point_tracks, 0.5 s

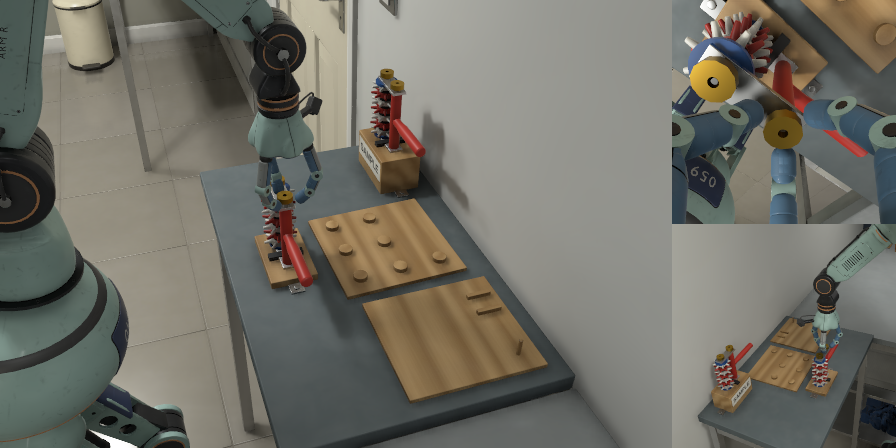R -80 -46 1070, 1 79 62, 47 54 -70, 31, tips 0 -24 147, 20 12 146, -21 12 147. Base. Camera 771, 0 -79 -61
0: (279.1, 126.3, 0.996)
1: (277.3, 185.3, 1.088)
2: (291.0, 201.9, 1.052)
3: (0.000, -0.024, 0.147)
4: (0.020, 0.012, 0.146)
5: (-0.021, 0.012, 0.147)
base: (0.000, 0.000, 0.000)

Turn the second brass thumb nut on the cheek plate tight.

0: (279.1, 126.3, 0.996)
1: (267.6, 193.8, 1.070)
2: (300.2, 193.3, 1.070)
3: (0.000, -0.023, 0.147)
